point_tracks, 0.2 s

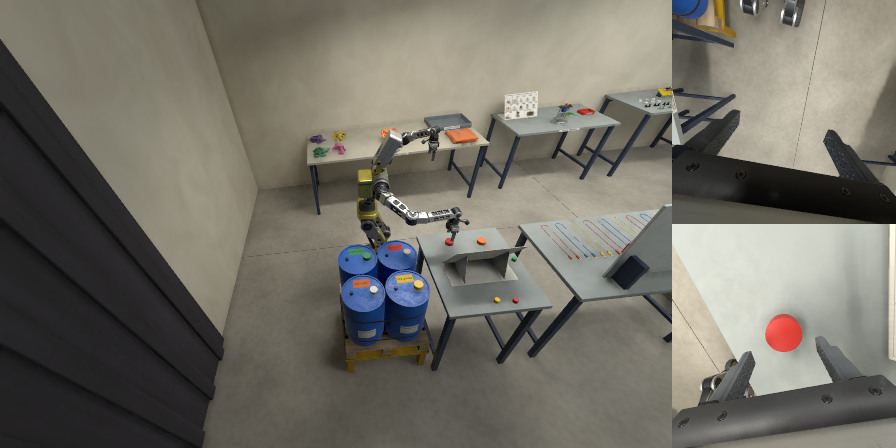R 815 81 1992, 9 74 66, -2 67 -75, 80. L 764 -547 2244, 9 74 66, 4 -67 74, 110. Base. Camera 1532, -9 -74 -66
0: (452.7, 221.7, 1.912)
1: (447.6, 229.5, 2.029)
2: (451.6, 239.3, 1.955)
10: (432.4, 140.7, 2.164)
11: (428.6, 150.9, 2.292)
12: (432.0, 158.8, 2.195)
base: (0.000, 0.000, 0.000)

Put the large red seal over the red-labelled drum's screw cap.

0: (452.6, 223.7, 1.924)
1: (447.5, 231.3, 2.041)
2: (451.5, 241.1, 1.966)
